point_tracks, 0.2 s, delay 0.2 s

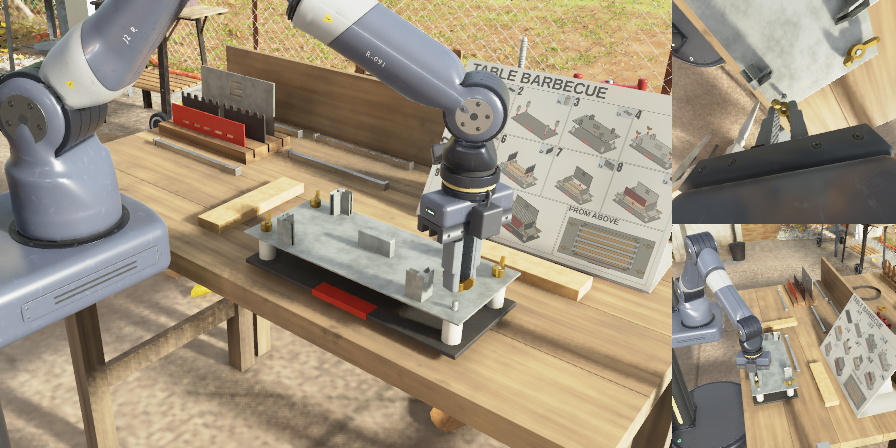R 155 68 907, -1 90 45, 84 -23 49, 16. Base. Camera 582, 2 -89 -45
0: (466.4, 189.4, 0.854)
1: (446.7, 280.4, 0.898)
2: (468.4, 272.8, 0.916)
base: (0.000, 0.000, 0.000)

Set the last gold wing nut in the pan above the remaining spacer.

0: (465.5, 198.6, 0.860)
1: (450.7, 286.8, 0.909)
2: (462.7, 282.4, 0.918)
